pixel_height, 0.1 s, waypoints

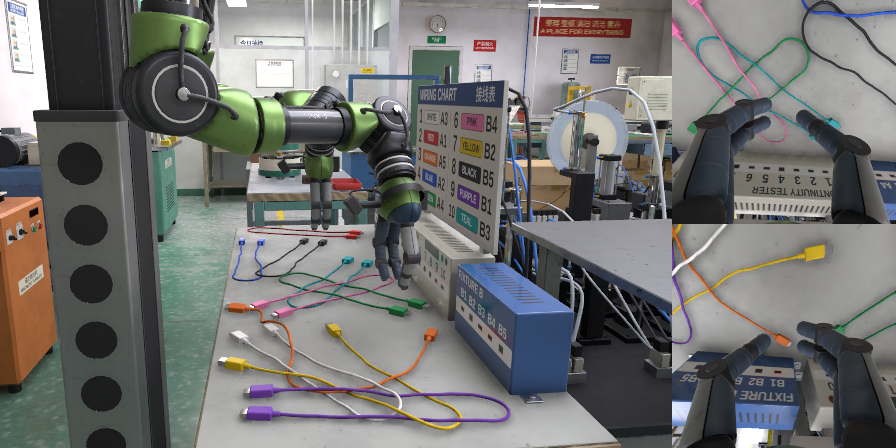R 97 271 857, 1 100 1, -31 -1 95, 28, tips 0 -23 146, 12 22 147, -12 22 147. L -34 250 1164, 0 100 0, -13 0 99, 27, tips 0 22 146, 12 -21 146, -12 -22 146. Base. Camera 383, 0 22 98, 100 0 0

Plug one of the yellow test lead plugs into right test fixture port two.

R424293077503465490499t500500500i500500500m500500500 L318219132500500500499t500500499i500500500m500500500 B500500500
